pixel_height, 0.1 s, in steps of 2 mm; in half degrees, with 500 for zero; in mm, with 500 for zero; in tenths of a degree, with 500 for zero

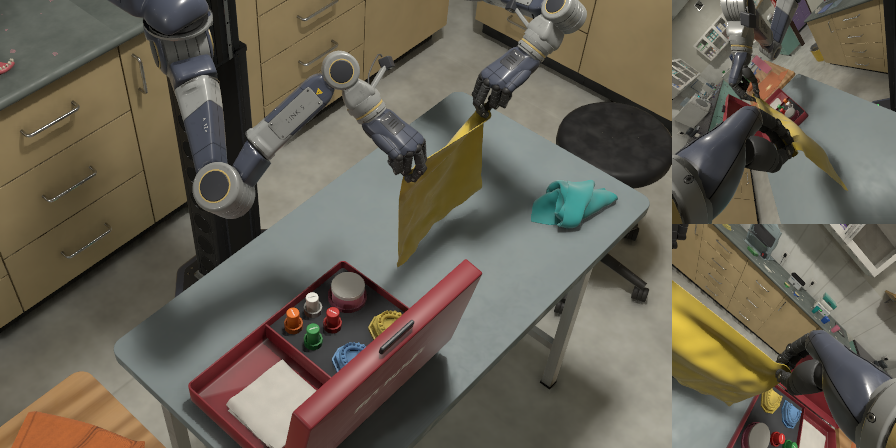R 138 1229 1238, 14 99 -10, 80 -17 -58, 0, tips 16 45 122, 24 55 125, 6 52 123, -10 43 56, -22 42 51. L 306 1231 1425, -15 98 -9, 82 17 54, 0, tips 18 -44 122, 24 -57 125, 6 -56 125, -10 -43 56, -22 -42 51. Base. Camera 2353, 0 74 67, 100 0 0

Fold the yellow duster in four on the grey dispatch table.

R407172562t501515494i497490496m499494497r500500500l501499500 L486107562t500486494i498511496m500508496r500500500l501501501 B500500500
